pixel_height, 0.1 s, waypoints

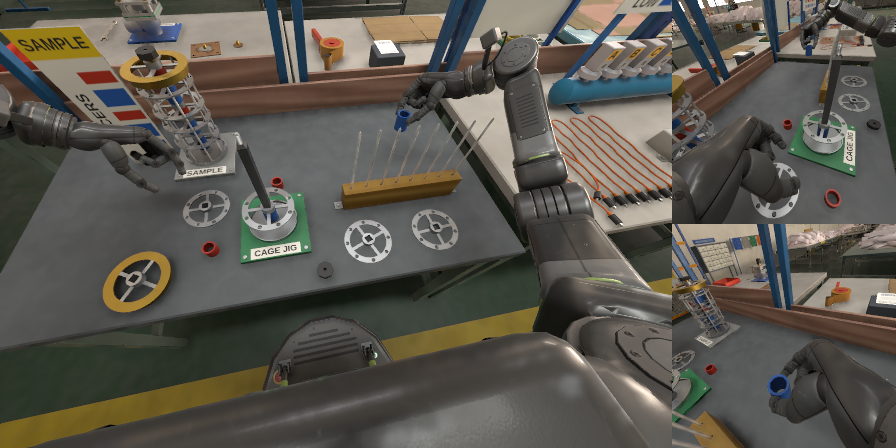R 183 351 523, -63 71 -31, -45 0 90, 17, tips 15 23 125, 15 66 126, 7 44 68, -10 42 61, -21 40 55. L -339 359 310, 40 87 -30, -62 2 -78, 29, tips 15 -16 124, 15 -77 126, 7 -44 74, -10 -40 66, -22 -39 60. Base. Head -11 53. Camera 540, 2 87 49, 100 -2 0

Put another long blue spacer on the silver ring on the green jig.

R393103226500501500485t500506499i501494499m500500500r500500500l501500501 L165176181500500500499t500500500i500500500m500500500r500500500l501500498 B500500500
